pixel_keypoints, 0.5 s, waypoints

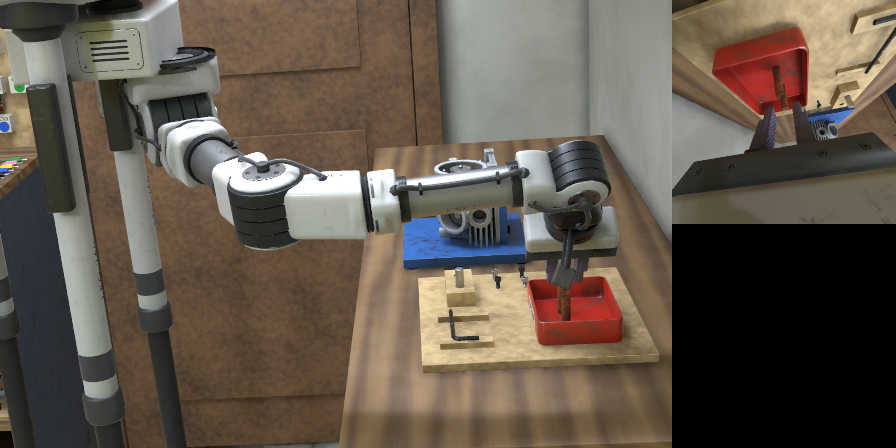R 301 64 1477, 10 54 84, -99 6 9, 24. Base. Camera 657, -8 -94 -32

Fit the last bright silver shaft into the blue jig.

R629457573646527568615530568
